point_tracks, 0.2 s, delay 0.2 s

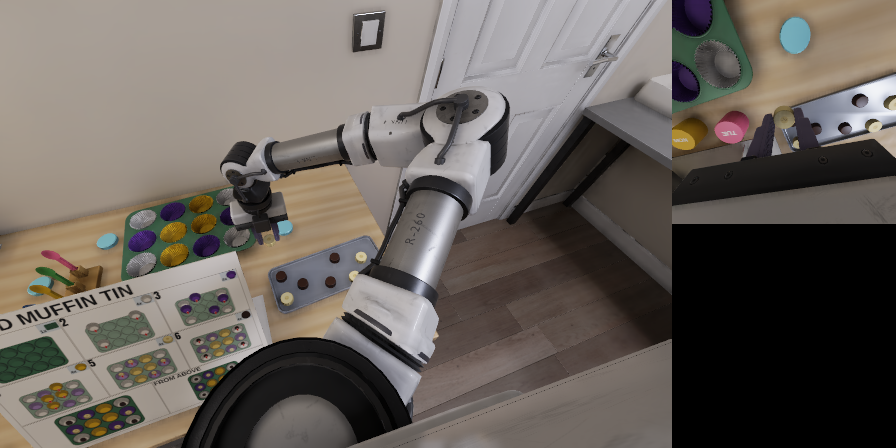R -163 32 689, 1 62 79, 96 -23 17, 28. Base. Head -16 52. Camera 669, 0 -61 -79
0: (256.1, 202.6, 0.595)
1: (257.4, 238.4, 0.685)
2: (277.3, 233.7, 0.693)
base: (0.000, 0.000, 0.000)
head: (-0.281, 0.908)

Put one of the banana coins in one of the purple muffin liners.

0: (214.7, 200.1, 0.606)
1: (221.5, 235.5, 0.696)
2: (241.0, 231.1, 0.704)
